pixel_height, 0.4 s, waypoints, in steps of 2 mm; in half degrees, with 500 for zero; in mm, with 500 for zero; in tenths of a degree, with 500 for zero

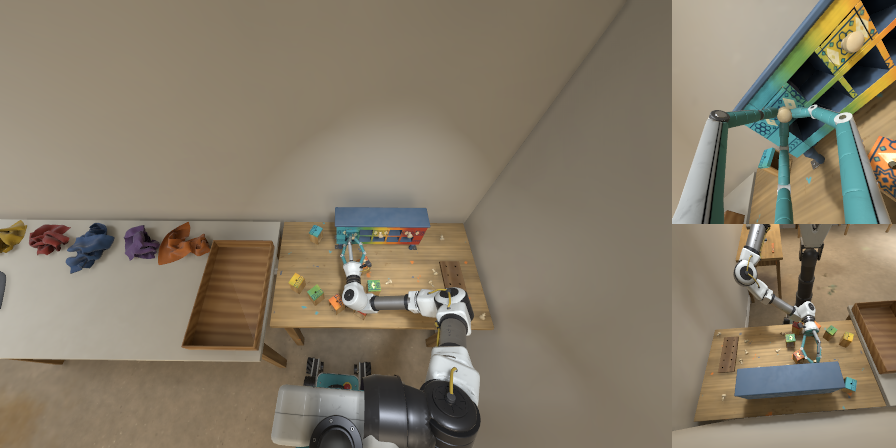R 69 1057 609, 0 12 99, 21 97 -11, 16, tips 0 -16 197, 13 10 198, -9 5 197. Base. Camera 2040, 0 84 55, 100 0 0

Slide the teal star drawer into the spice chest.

R351235492500500500485t501517495i477484490m519489491 B500500500
